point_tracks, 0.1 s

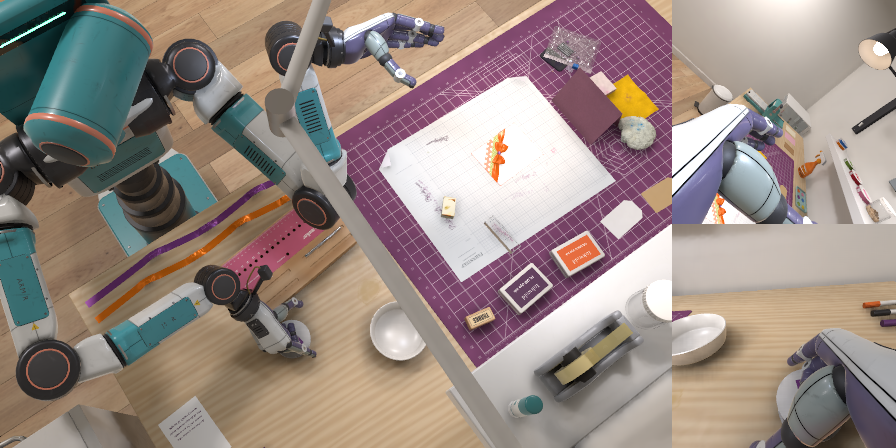R -63 216 1353, 63 6 78, 28 91 -30, 59, tips 15 -6 122, 15 100 120, 6 36 87, -9 32 79, -17 32 69. L 143 -274 1076, 87 49 -5, -47 79 -39, 93, tips 15 10 122, 21 -103 119, 4 -105 123, -13 -106 119, -28 -101 98. Camera 1372, 0 -33 -94
0: (262.5, 332.3, 1.260)
1: (299.0, 310.2, 1.365)
2: (309.4, 347.3, 1.341)
3: (0.015, -0.006, 0.122)
4: (0.015, 0.100, 0.120)
5: (0.006, 0.036, 0.087)
6: (-0.009, 0.032, 0.079)
7: (-0.017, 0.032, 0.069)
10: (358.6, 19.2, 1.083)
11: (407.9, 78.9, 1.054)
12: (437.1, 30.9, 1.098)
13: (0.015, 0.010, 0.122)
14: (0.021, -0.103, 0.119)
15: (0.004, -0.105, 0.123)
16: (-0.013, -0.106, 0.119)
17: (-0.028, -0.101, 0.098)

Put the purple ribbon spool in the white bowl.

0: (262.2, 332.5, 1.260)
1: (299.0, 309.1, 1.364)
2: (309.8, 347.3, 1.340)
3: (0.015, -0.009, 0.122)
4: (0.015, 0.102, 0.119)
6: (-0.009, 0.031, 0.078)
7: (-0.018, 0.033, 0.071)
10: (359.0, 19.6, 1.082)
11: (408.3, 79.3, 1.054)
12: (437.4, 31.3, 1.098)
